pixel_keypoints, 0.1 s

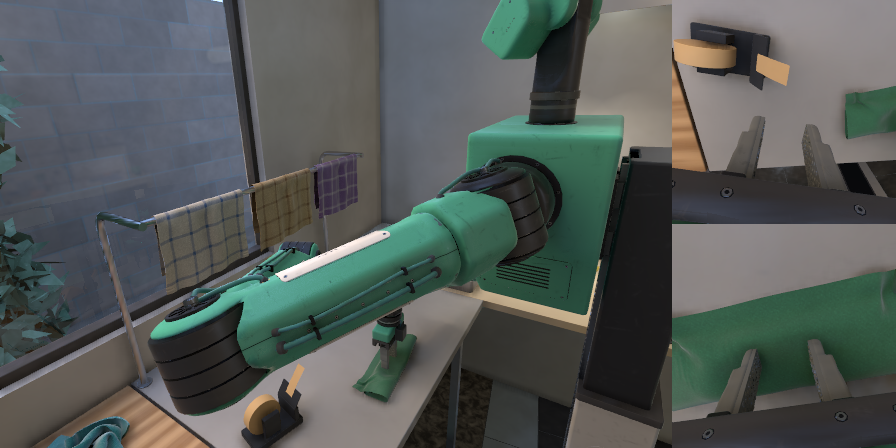R 146 368 1027, 6 94 34, 50 -32 80, 43. L -62 266 825, 6 94 34, 76 -27 60, 35. Base. Camera 730, -5 -94 -34

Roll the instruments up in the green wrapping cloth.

R551643500 L466608500 B500500500
